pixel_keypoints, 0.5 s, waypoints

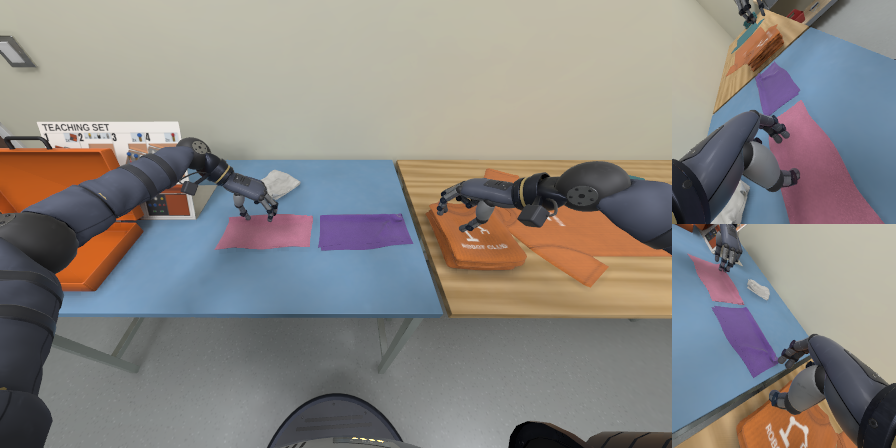R 276 -13 525, -13 56 82, -58 -71 39, 43, tips 15 18 124, 24 76 126, 6 76 126, -10 40 66, -22 39 60. L -227 -23 659, 2 69 72, -100 3 -1, 49, tips 15 -15 124, 24 -79 126, 6 -79 125, -10 -40 66, -22 -39 59. Base. Head -3 46. Camera 531, 0 -70 -72

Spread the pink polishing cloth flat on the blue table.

R651435500628506498605475503t500500500i500500500m500500500r500500499l500500500 L421462577419506567443505567t500500500i500500500m500500500r500500500l500500500 B500500500
